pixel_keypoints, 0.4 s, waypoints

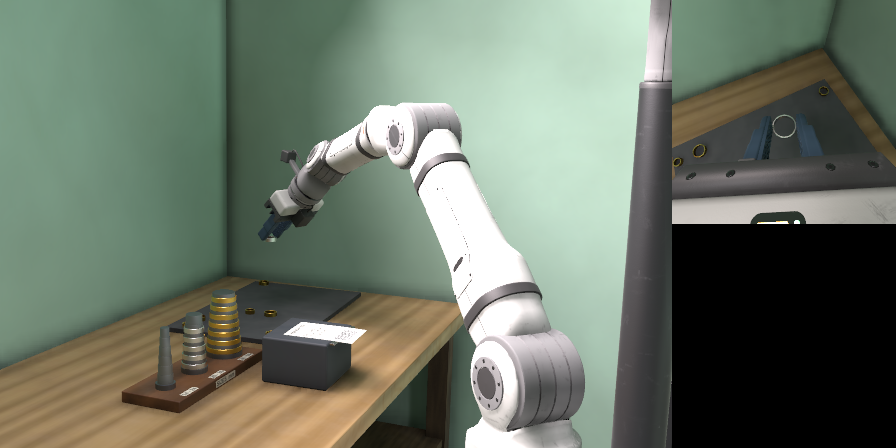R -136 18 1711, -54 60 58, 66 -12 74, 28. Base. Camera 465, 2 -99 -17

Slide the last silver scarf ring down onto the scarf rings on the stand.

R448457404406522400420517401 B500500500
